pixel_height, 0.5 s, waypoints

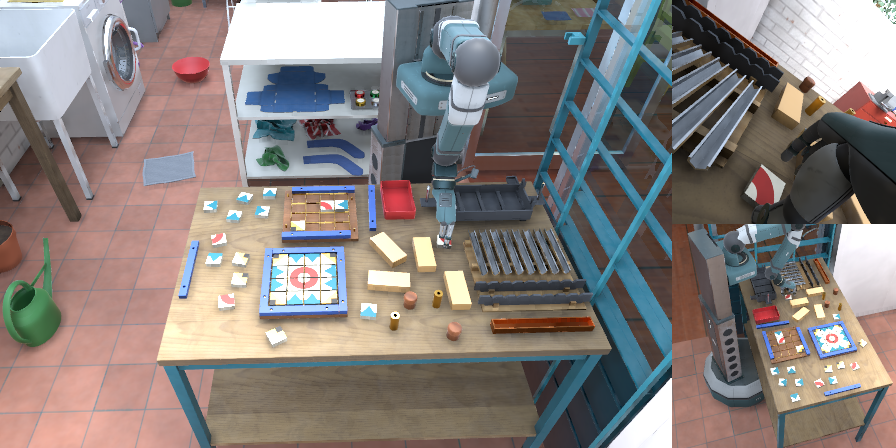R 314 1028 1013, 8 100 -2, -16 0 -99, 38, tips 15 10 124, 15 84 126, 6 43 74. Base. Camera 1067, 0 70 72, 100 0 0

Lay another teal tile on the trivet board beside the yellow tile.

R444238019500501500489t500507500i500492500m500500500 B500500500
